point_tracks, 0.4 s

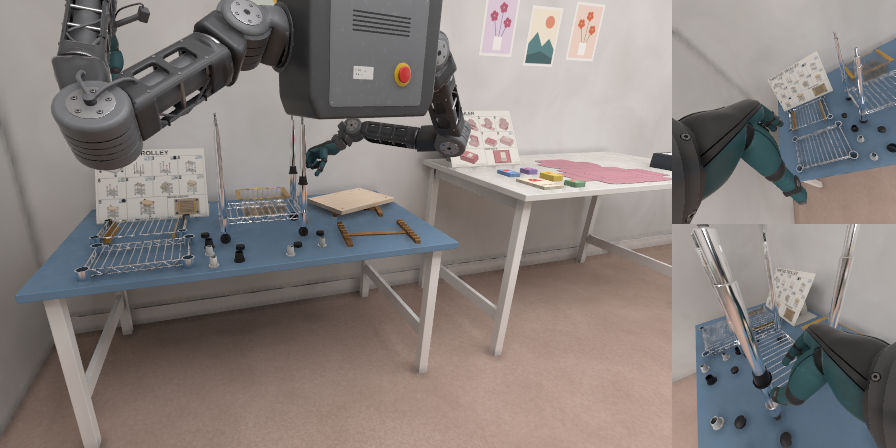R -92 -190 1372, -33 92 -23, -85 -18 49, 25, tips 15 19 124, 15 75 126, 6 44 74, -10 40 66. L -503 -294 864, -2 94 34, 54 30 -78, 96, tips 15 12 123, 21 -106 124, 4 -106 125, -13 -107 122. Base. Camera 529, 2 -94 -34
0: (320.6, 142.0, 1.399)
1: (314.8, 171.5, 1.361)
2: (304.5, 170.0, 1.383)
3: (0.015, 0.019, 0.124)
4: (0.015, 0.075, 0.126)
5: (0.006, 0.044, 0.074)
6: (-0.010, 0.040, 0.066)
10: (105.4, 36.3, 0.823)
11: (117.5, 95.3, 0.819)
12: (113.0, 93.7, 0.910)
13: (0.015, 0.012, 0.123)
14: (0.021, -0.106, 0.124)
15: (0.004, -0.106, 0.125)
16: (-0.013, -0.107, 0.122)
base: (0.000, 0.000, 0.000)

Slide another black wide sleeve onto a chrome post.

0: (320.6, 142.1, 1.399)
1: (314.7, 171.5, 1.360)
2: (304.5, 170.1, 1.382)
